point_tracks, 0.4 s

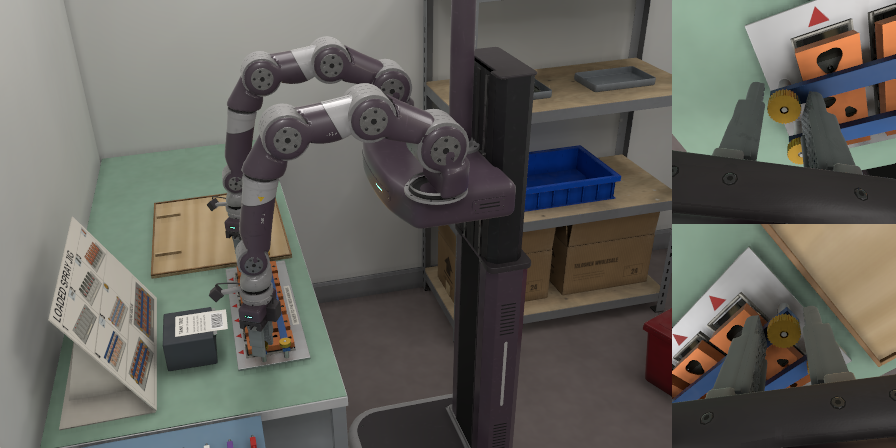R -237 81 1922, 6 88 48, 34 -47 82, 33. L -159 263 1581, 5 88 47, 30 -46 83, 33. Base. Camera 1031, -5 -88 -48
0: (239.5, 213.5, 1.865)
1: (240.7, 258.7, 1.900)
2: (249.5, 248.5, 1.944)
10: (256.3, 298.0, 1.524)
11: (266.2, 336.6, 1.603)
12: (256.9, 351.4, 1.559)
base: (0.000, 0.000, 0.000)

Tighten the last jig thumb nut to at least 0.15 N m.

0: (239.4, 213.5, 1.864)
1: (242.4, 257.1, 1.906)
2: (247.5, 250.2, 1.937)
10: (256.5, 297.9, 1.524)
11: (264.2, 338.8, 1.596)
12: (259.2, 348.7, 1.566)
